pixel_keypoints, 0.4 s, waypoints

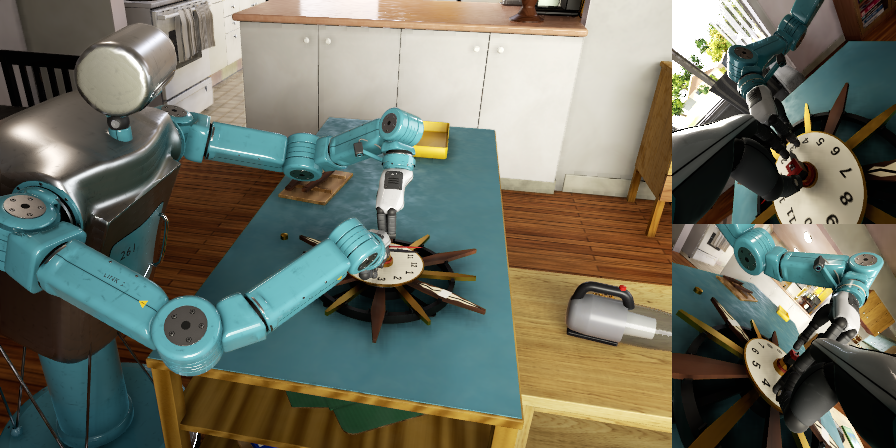R 75 96 1103, 12 70 70, 36 -69 63, 0, tips 21 44 80, 17 48 125, 6 44 74. L 98 29 1136, -1 88 47, 14 -47 87, 17, tips 15 -25 124, 16 -69 126, 7 -44 74. Base. Camera 655, 1 -88 -47

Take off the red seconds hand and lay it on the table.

R533518509536588507539576507t501501501i499507502m500500500 L552446505548521501548533507t500495500i499506499m500500500 B500500500
